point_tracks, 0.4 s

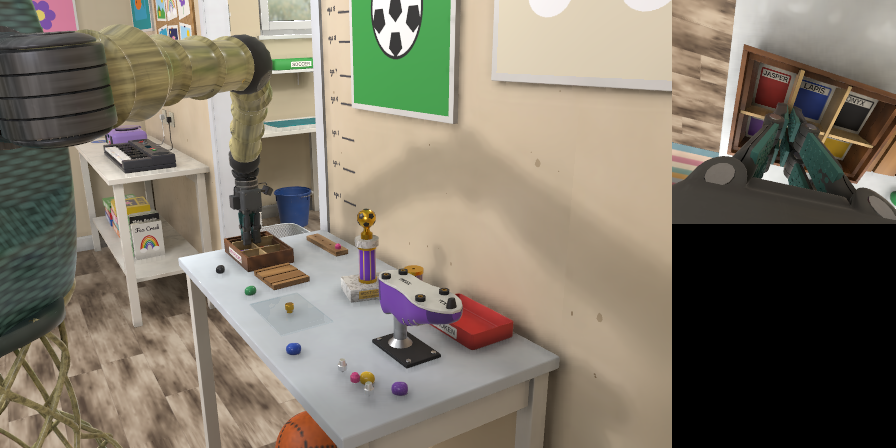R -242 39 1726, 4 96 29, 47 24 -85, 3. Base. Camera 1344, -3 -96 -29
0: (246.7, 196.0, 1.691)
1: (248.6, 235.7, 1.736)
2: (251.5, 237.8, 1.716)
base: (0.000, 0.000, 0.000)

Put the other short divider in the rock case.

0: (247.0, 199.9, 1.694)
1: (249.2, 239.6, 1.737)
2: (251.6, 241.5, 1.720)
